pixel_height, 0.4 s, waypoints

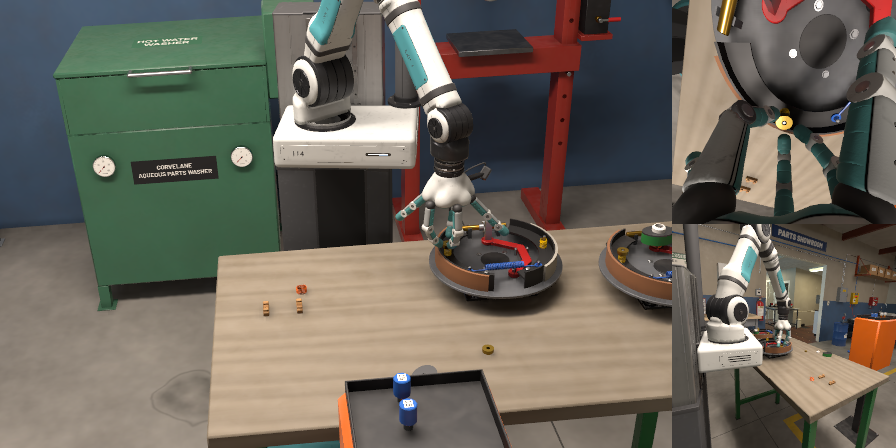R 194 893 1556, 0 100 0, -34 0 -94, 26, tips 0 -22 147, 110 -36 132, 12 17 147, -12 17 147, -112 -37 130. Base. Camera 1006, -2 48 88, 100 4 0

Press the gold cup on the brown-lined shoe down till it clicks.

R446241102500500500501t500500499i502499498m501501500r499501500l499500499 B500500500
